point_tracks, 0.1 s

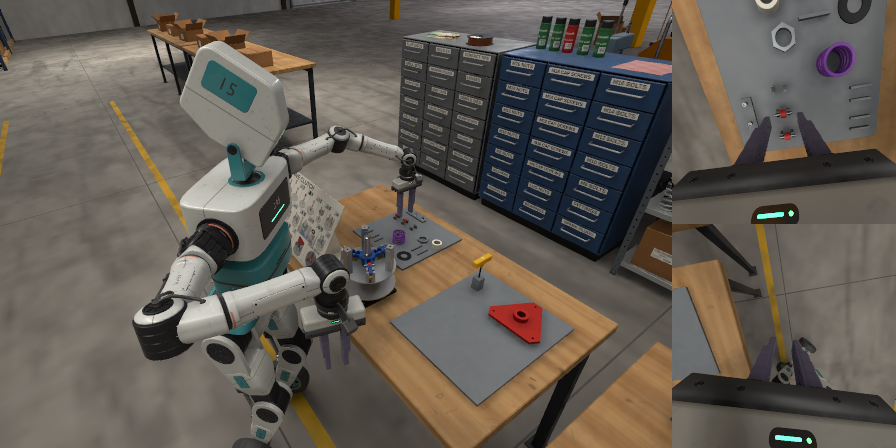R 1 310 904, 5 83 56, -96 19 -20, 30. L 303 -55 1733, 4 83 56, -85 33 -42, 49. Base. Camera 1789, -5 -83 -56
0: (332.6, 322.6, 0.837)
1: (345.9, 355.9, 0.909)
2: (324.8, 361.5, 0.899)
10: (405.8, 186.5, 1.666)
11: (398.1, 213.0, 1.719)
12: (410.3, 208.1, 1.748)
base: (0.000, 0.000, 0.000)

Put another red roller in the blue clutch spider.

0: (332.7, 322.5, 0.837)
1: (346.0, 355.9, 0.909)
2: (324.9, 361.5, 0.899)
10: (405.8, 187.2, 1.668)
11: (398.2, 213.7, 1.721)
12: (410.3, 208.7, 1.750)
